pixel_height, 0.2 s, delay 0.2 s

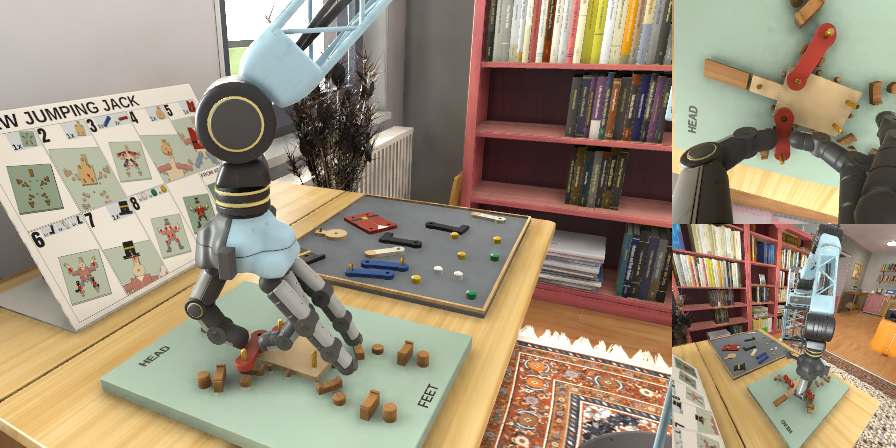R -105 367 561, 0 100 0, 98 0 -20, 12, tips 0 -19 158, 30 117 163, 0 16 160, -30 121 161. Base. Camera 421, 0 35 94, 100 1 0

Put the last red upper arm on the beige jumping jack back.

R255355037500500500498t500501499i500500500m500499500r500500500 B500500500
